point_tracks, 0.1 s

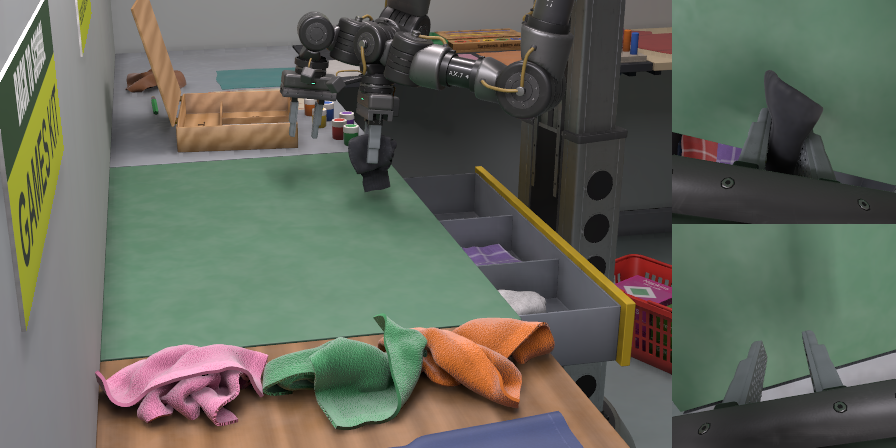R -67 -193 2154, -12 94 31, -98 -6 -21, 36. L 66 -130 1967, -7 97 22, -17 -23 96, 24. Base. Camera 1437, -1 -94 -34
0: (309.3, 73.3, 2.116)
1: (315.8, 131.2, 2.160)
2: (289.4, 129.1, 2.148)
10: (374.8, 91.3, 1.941)
11: (367.4, 152.7, 1.988)
12: (372.2, 156.5, 1.946)
base: (0.000, 0.000, 0.000)

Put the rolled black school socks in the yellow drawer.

0: (309.5, 73.1, 2.116)
1: (316.0, 131.1, 2.160)
2: (289.5, 129.0, 2.148)
10: (375.0, 91.2, 1.941)
11: (367.6, 152.6, 1.988)
12: (372.3, 156.3, 1.947)
base: (-0.008, 0.000, 0.000)
